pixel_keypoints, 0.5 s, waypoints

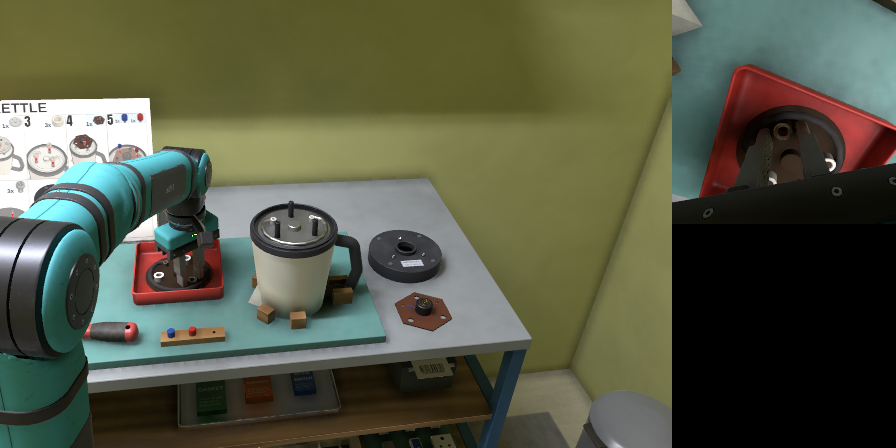R -278 98 1231, -7 84 54, -68 36 -64, 27. Base. Camera 811, 7 -84 -54

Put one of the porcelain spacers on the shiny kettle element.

R351496500361569497347580504 B500500500
